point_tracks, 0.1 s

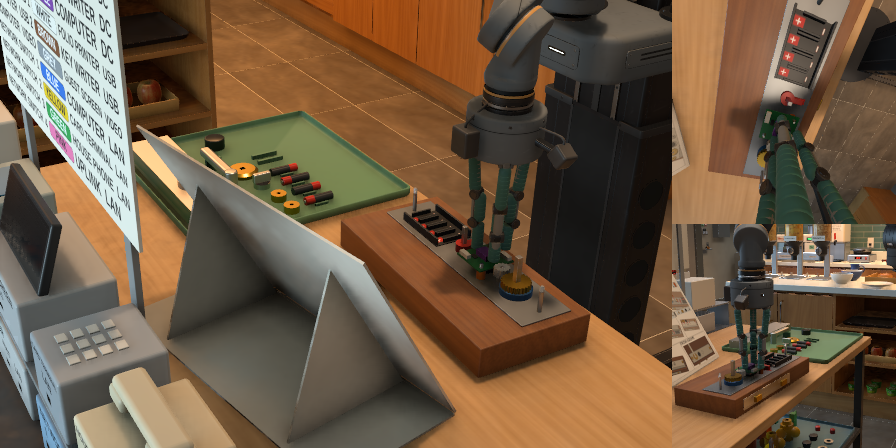R 211 26 1316, -2 88 48, 4 -48 88, 28. Camera 1567, 1 -87 -49
0: (500.3, 161.7, 1.258)
1: (493.5, 251.6, 1.295)
2: (489.9, 233.9, 1.337)

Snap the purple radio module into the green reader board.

0: (500.2, 162.5, 1.259)
1: (493.0, 250.1, 1.301)
2: (490.3, 236.5, 1.333)
